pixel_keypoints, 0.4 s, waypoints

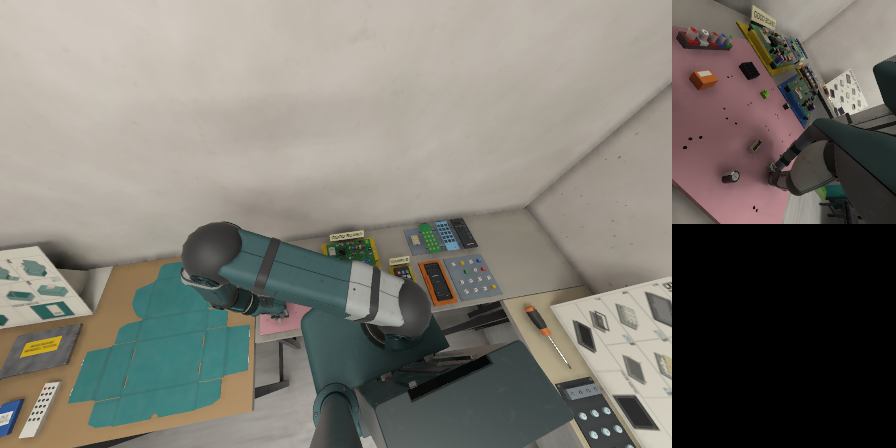R -204 332 804, 4 74 67, 99 -14 8, 0, tips 15 36 125, 17 55 126, 6 44 74. Base. Camera 1684, 0 -54 -84

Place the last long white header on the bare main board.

R435611498t500504498i500495498m500500496 B500500500
